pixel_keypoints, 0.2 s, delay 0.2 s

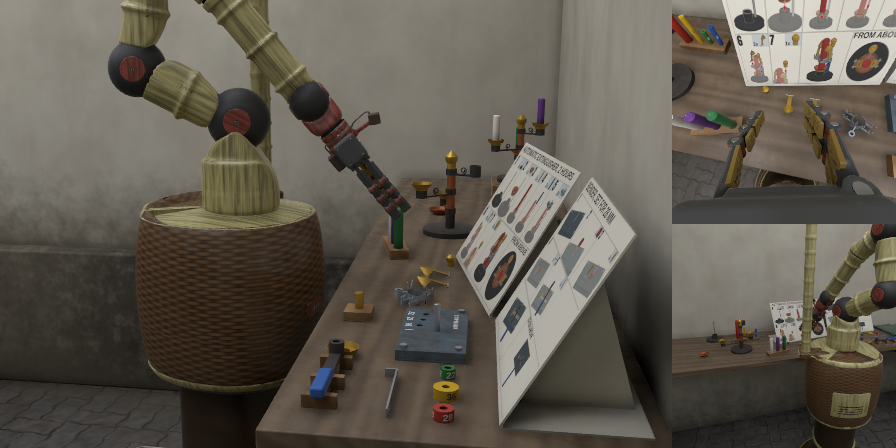R 123 -44 1760, 64 74 20, 5 23 -97, 65. Camera 499, -1 -98 -22

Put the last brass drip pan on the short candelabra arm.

R513418466554481452545495451
